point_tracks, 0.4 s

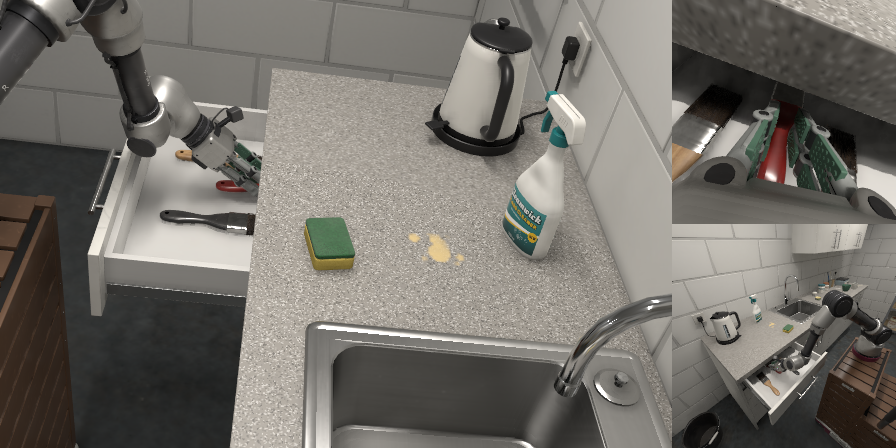R -155 -90 1669, 67 53 52, 9 64 -76, 22. Camera 1186, 14 -77 -62
0: (211.1, 141.9, 1.606)
1: (256.2, 170.9, 1.685)
2: (256.5, 183.6, 1.653)

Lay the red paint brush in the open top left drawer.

0: (213.7, 146.2, 1.612)
1: (258.9, 177.9, 1.682)
2: (259.1, 183.9, 1.667)
